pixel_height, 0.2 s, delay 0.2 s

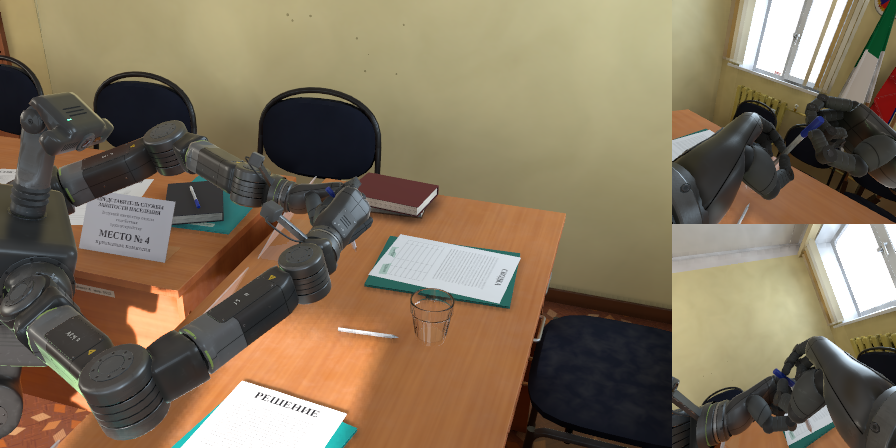R -10 542 1160, -15 23 96, 79 -56 26, 0, tips 18 36 106, 19 56 108, 7 45 64, -10 43 56, -22 41 51. L 19 606 1161, 52 43 -74, -85 33 -40, 0, tips 18 -36 106, 19 -53 108, 7 -45 63, -10 -43 56, -22 -42 51. Camera 865, -1 46 89, 100 1 0

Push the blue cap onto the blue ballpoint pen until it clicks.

R336196322513489530500t500504498i500496497m500500500r500500500l501500501 L350227259500500500501t502492496i501508495m500500500r500500500l501501501
